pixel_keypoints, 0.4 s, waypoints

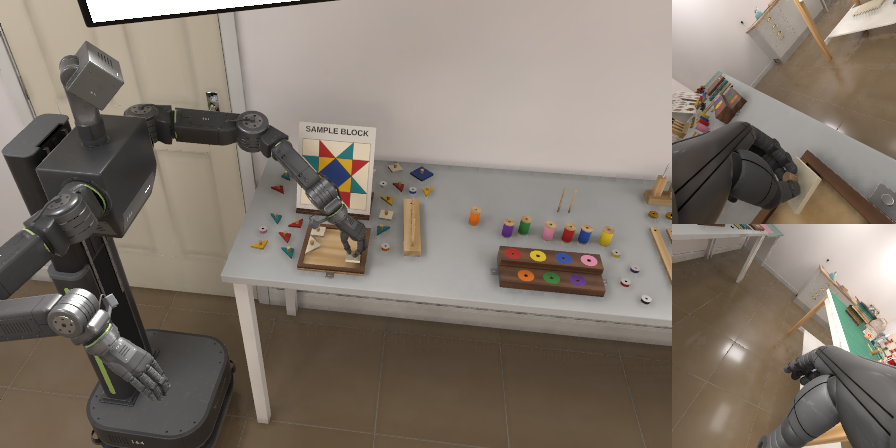R -380 309 1154, 1 76 65, 93 23 -27, 81, tips 13 -10 103, 18 89 104, 3 90 105, -11 90 102, -24 88 86. L 48 80 1665, 2 76 65, -93 -23 29, 5, tips 13 -30 105, 20 -48 105, 5 -48 106, -8 -35 50, -18 -34 45. Base. Camera 1200, -1 -76 -65

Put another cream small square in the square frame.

R295674500288719500331742500t500500500 L516500509513546508519548509t500494498i500502500m500503498r500500501l500500501 B500500500
